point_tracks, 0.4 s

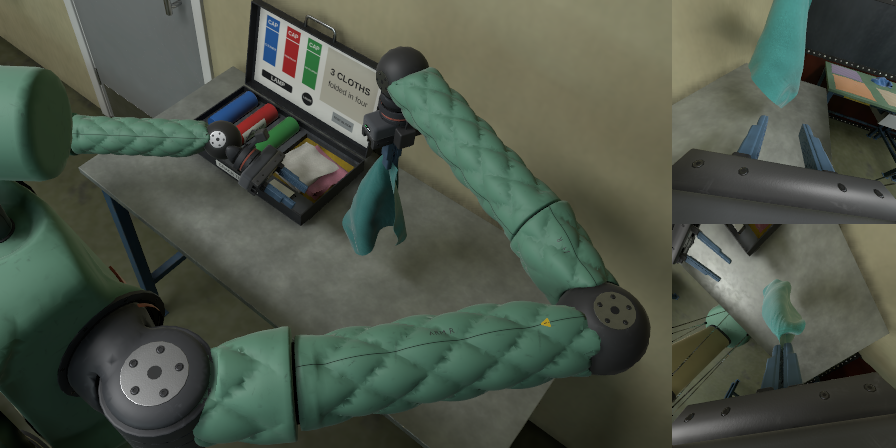R 104 -120 1203, -3 61 79, 91 -31 28, 2. L -90 -66 1427, 80 60 1, -50 68 -54, 44. Base. Camera 1317, 3 -61 -79
0: (396.1, 112.9, 1.108)
1: (384.2, 161.7, 1.200)
2: (394.5, 158.3, 1.206)
10: (252.5, 162.4, 1.427)
11: (287.4, 203.4, 1.410)
12: (302.5, 184.9, 1.445)
base: (0.000, 0.000, 0.000)

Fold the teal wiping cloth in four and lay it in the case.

0: (396.4, 113.2, 1.107)
1: (383.2, 159.3, 1.203)
2: (395.9, 161.5, 1.201)
10: (252.6, 162.4, 1.426)
11: (287.4, 203.5, 1.410)
12: (302.6, 185.0, 1.445)
base: (0.000, 0.000, 0.001)
